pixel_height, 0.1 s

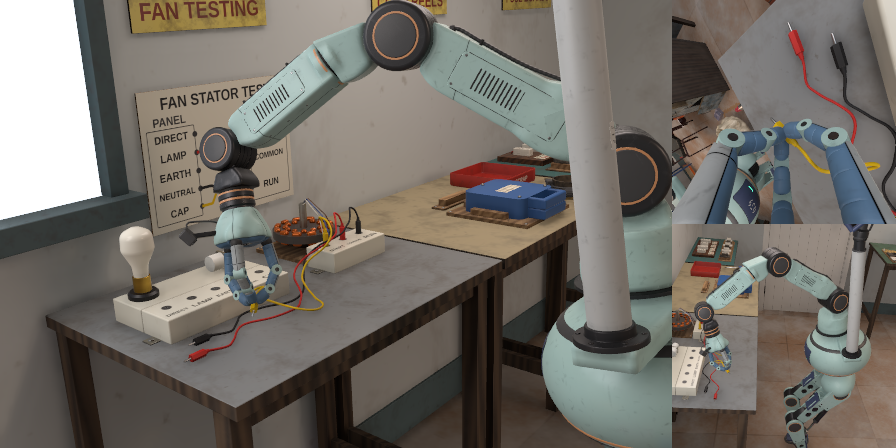R -158 439 1096, 14 90 -41, 18 38 91, 1, tips 0 -6 141, 10 2 143, -10 2 143. Base. Camera 517, -1 28 96, 100 5 0

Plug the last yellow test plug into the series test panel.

R252288084516493493499t500509495i480492487m520492487 B500500500
